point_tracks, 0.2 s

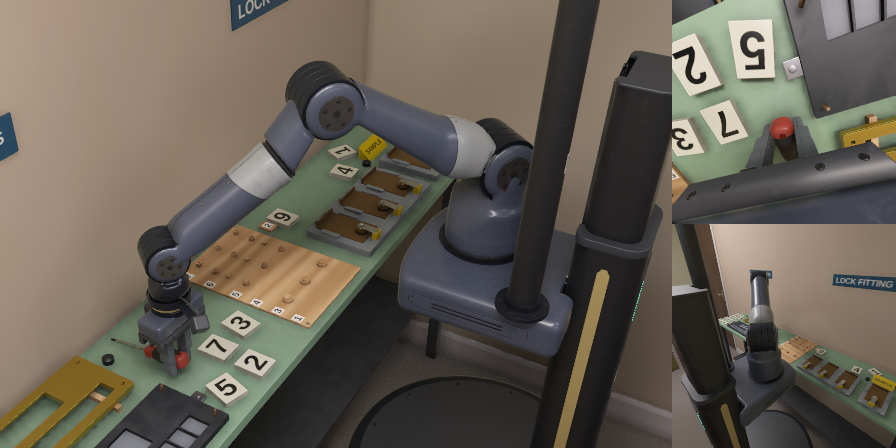R -266 230 1400, -1 82 57, -51 48 -71, 27. Base. Camera 1008, 2 -82 -57
0: (169.5, 305.0, 1.332)
1: (185.6, 351.5, 1.417)
2: (167.3, 368.4, 1.383)
base: (0.000, 0.000, 0.000)

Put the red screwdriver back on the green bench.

0: (170.2, 309.9, 1.338)
1: (186.0, 356.7, 1.422)
2: (168.7, 372.7, 1.390)
